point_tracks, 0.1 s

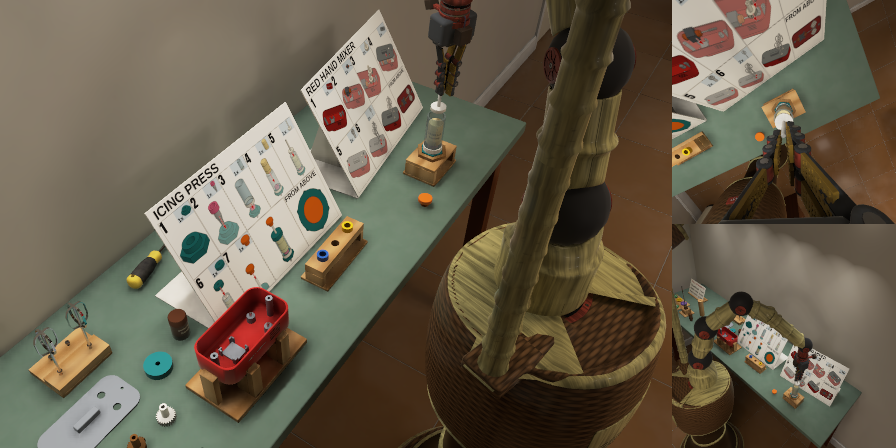R 245 -314 1519, -1 70 71, 85 -36 37, 6. Base. Camera 1960, 1 -71 -71
0: (449.5, 37.5, 1.434)
1: (438.0, 86.7, 1.514)
2: (447.2, 83.3, 1.524)
base: (0.000, 0.000, 0.000)

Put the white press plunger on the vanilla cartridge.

0: (449.3, 39.6, 1.437)
1: (439.0, 88.1, 1.519)
2: (445.9, 85.6, 1.526)
